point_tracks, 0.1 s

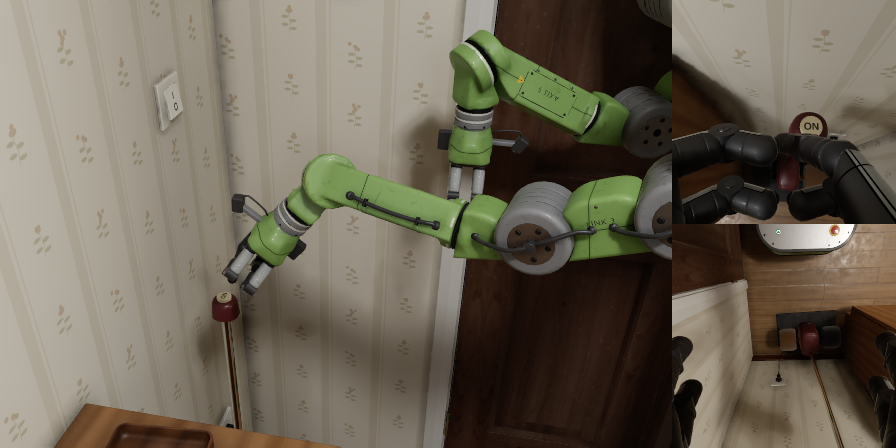R 220 -33 1141, 0 86 52, -21 51 -84, 126, tips 18 -74 147, 18 74 147, -18 74 147, -18 -74 147. L -169 88 1099, -64 61 48, 15 -51 85, 0, tips 0 0 147, 18 -11 108, -18 -11 108, -18 11 108. Camera 1611, 0 -86 -52
0: (469.9, 140.0, 1.079)
1: (464.6, 184.6, 1.202)
2: (460.6, 225.6, 1.080)
3: (0.018, -0.074, 0.147)
4: (0.018, 0.074, 0.147)
5: (-0.018, 0.074, 0.147)
6: (-0.018, -0.074, 0.147)
10: (276.0, 232.8, 1.042)
11: (234.9, 272.6, 1.108)
12: (231.5, 279.6, 1.091)
13: (0.000, 0.000, 0.147)
14: (0.018, -0.011, 0.108)
15: (-0.018, -0.011, 0.108)
16: (-0.018, 0.011, 0.108)

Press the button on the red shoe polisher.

0: (469.8, 140.0, 1.079)
1: (464.6, 184.7, 1.202)
2: (460.5, 225.6, 1.080)
10: (273.9, 240.8, 1.077)
11: (230.2, 275.5, 1.141)
12: (226.8, 282.3, 1.124)
14: (0.018, -0.012, 0.109)
